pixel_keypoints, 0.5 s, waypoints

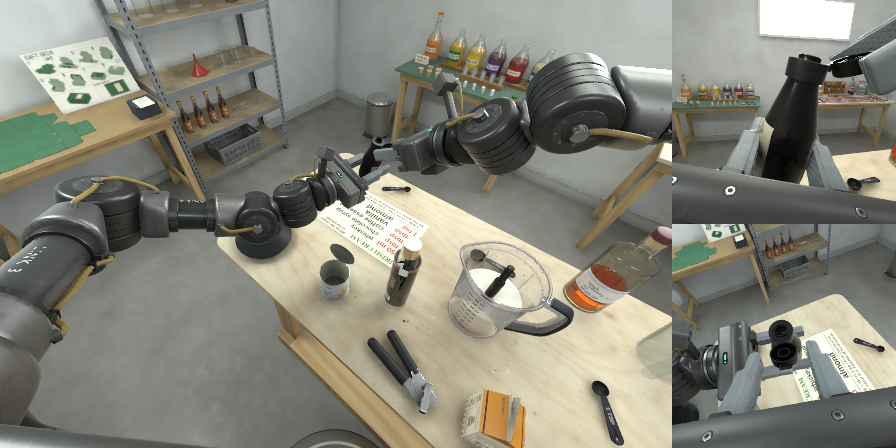R 105 -141 554, -48 -15 86, 81 -45 38, 46. L 90 -135 640, 81 -46 38, 58 72 -37, 40. Base. Head 5 49. Camera 692, 0 -66 -75

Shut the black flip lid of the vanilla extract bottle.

R604380500543396502565380498 L496441500547419502532397498 B500500500
